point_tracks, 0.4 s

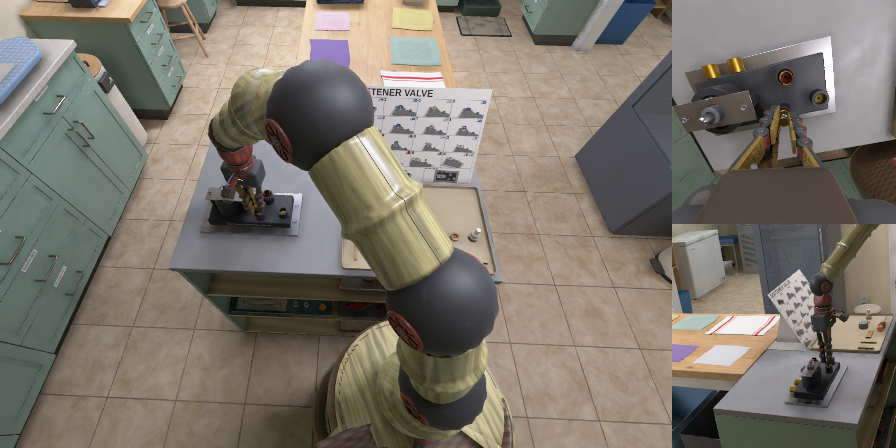R -227 -52 918, -1 51 86, 98 19 -11, 13. Camera 862, 0 -52 -86
0: (245.6, 178.0, 0.815)
1: (250.0, 203.6, 0.919)
2: (260.8, 205.7, 0.916)

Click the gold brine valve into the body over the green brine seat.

0: (247.7, 182.5, 0.826)
1: (254.0, 207.9, 0.930)
2: (260.6, 209.2, 0.928)
